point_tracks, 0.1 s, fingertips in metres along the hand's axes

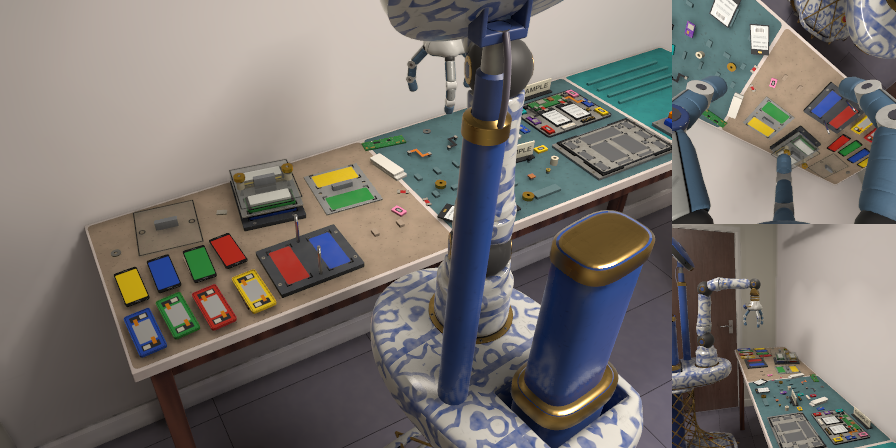R 218 -271 1338, 4 76 65, -84 38 -39, 112, tips 0 -65 147, 55 32 147, -55 32 147. Base. Camera 1046, -4 -76 -64
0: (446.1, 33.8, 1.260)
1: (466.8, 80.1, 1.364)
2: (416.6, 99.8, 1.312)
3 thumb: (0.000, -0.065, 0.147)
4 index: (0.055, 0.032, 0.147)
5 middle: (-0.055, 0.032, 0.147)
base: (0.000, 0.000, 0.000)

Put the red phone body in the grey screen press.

0: (413.6, 38.2, 1.258)
1: (433.7, 85.6, 1.358)
2: (387.6, 102.8, 1.312)
3 thumb: (0.000, -0.060, 0.147)
4 index: (0.046, 0.027, 0.147)
5 middle: (-0.046, 0.027, 0.147)
